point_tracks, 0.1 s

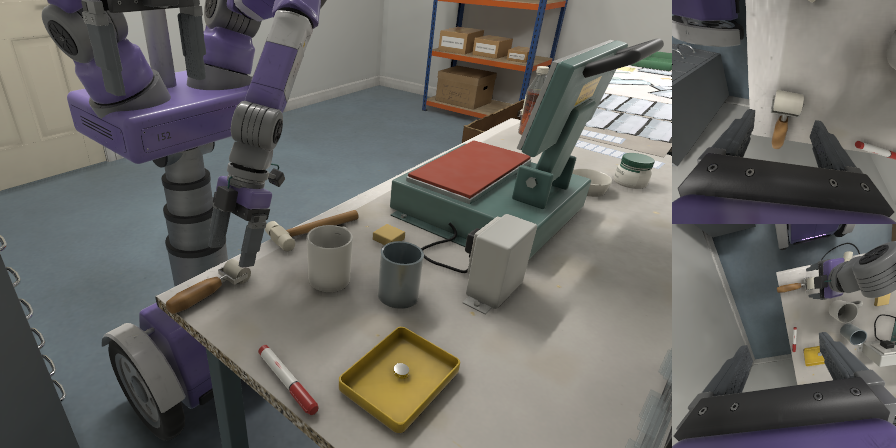R -212 -176 565, -1 86 50, 68 -36 64, 94. L -185 46 848, -25 93 26, 74 35 -58, 78. Camera 534, 1 -86 -50
0: (136.0, -41.6, 0.505)
1: (108.9, 82.7, 0.529)
2: (197.5, 66.8, 0.602)
10: (244.2, 184.3, 0.817)
11: (248.3, 259.9, 0.819)
12: (214.5, 238.6, 0.876)

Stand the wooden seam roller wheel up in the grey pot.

0: (136.1, -41.3, 0.505)
1: (108.9, 83.0, 0.529)
2: (197.6, 67.0, 0.602)
10: (245.3, 198.3, 0.829)
11: (249.3, 272.7, 0.832)
12: (215.9, 250.9, 0.888)
